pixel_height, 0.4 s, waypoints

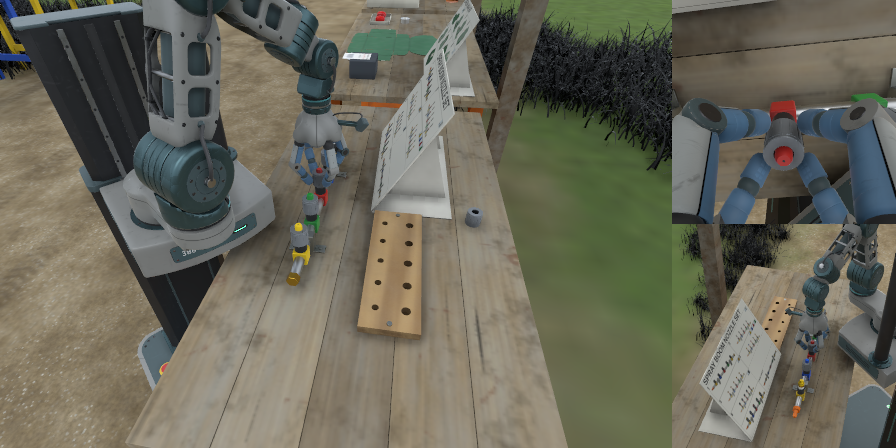R -44 489 755, 0 100 0, -87 0 -50, 40, tips 0 -29 157, 29 0 157, 0 30 158, -30 0 158. Base. Camera 588, -1 65 76, 100 2 0

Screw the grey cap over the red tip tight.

R319173098500500500490t500504501i496500500m500494500r505500500 B500500500
